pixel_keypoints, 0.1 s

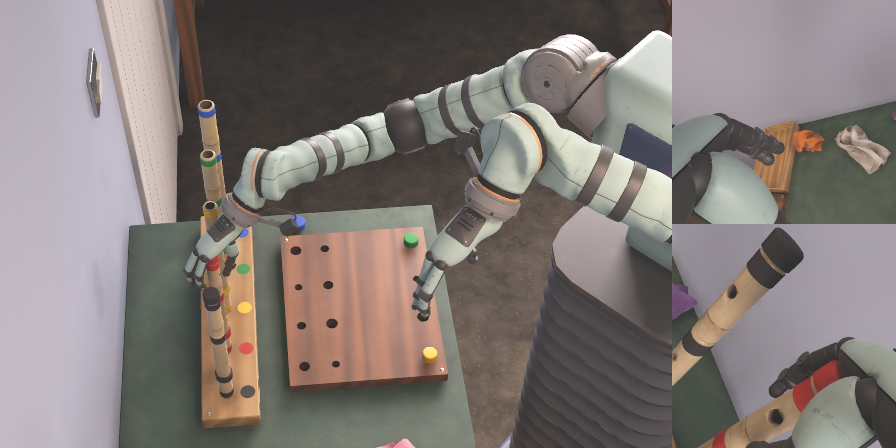R -201 86 1808, -11 70 70, -82 34 -47, 36, tips 13 15 104, 20 63 105, 5 64 105. L 135 69 1337, 1 64 77, 69 -56 46, 81, tips 13 10 103, 18 -89 104, 3 -90 105. Base. Camera 1668, -1 -64 -77

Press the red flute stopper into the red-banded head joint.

R381499499392567499365585500t500499500i500500500m500501500 L618487499 B500500500
